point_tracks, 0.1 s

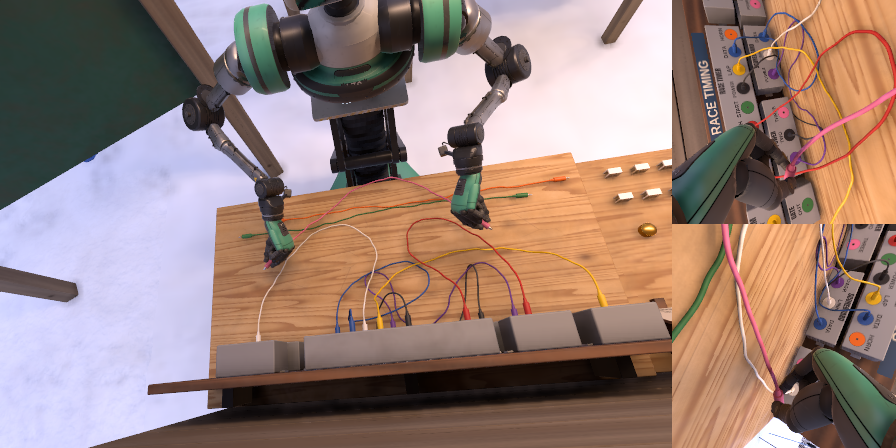R -191 109 1029, -51 77 39, 80 59 -13, 1, tips 15 35 124, 16 58 126, 6 45 63, -10 43 56, -22 42 51. L 366 -4 879, 71 63 31, 65 -76 5, 2, tips 15 -35 124, 17 -58 125, 7 -45 63, -10 -43 56, -22 -42 51. Base. Camera 1021, -18 -35 -92
0: (288.5, 229.1, 0.982)
1: (266.9, 258.2, 1.030)
2: (272.6, 262.6, 1.028)
3: (0.015, 0.035, 0.124)
4: (0.016, 0.058, 0.126)
5: (0.006, 0.045, 0.063)
6: (-0.010, 0.043, 0.056)
7: (-0.022, 0.042, 0.051)
10: (452.0, 189.7, 0.843)
11: (484.1, 218.1, 0.880)
12: (478.7, 224.6, 0.879)
13: (0.015, -0.035, 0.124)
14: (0.017, -0.058, 0.125)
15: (0.007, -0.045, 0.063)
16: (-0.010, -0.043, 0.056)
17: (-0.022, -0.042, 0.051)
base: (0.000, 0.000, 0.000)

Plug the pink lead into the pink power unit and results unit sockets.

0: (289.3, 235.3, 0.973)
1: (270.4, 267.5, 1.017)
2: (276.4, 270.8, 1.016)
3: (0.017, 0.052, 0.117)
4: (0.019, 0.040, 0.119)
6: (-0.011, 0.043, 0.056)
10: (443.2, 197.2, 0.835)
11: (472.4, 230.4, 0.871)
12: (466.2, 235.6, 0.871)
13: (0.017, -0.051, 0.118)
14: (0.019, -0.041, 0.118)
16: (-0.011, -0.043, 0.056)
17: (-0.021, -0.042, 0.051)
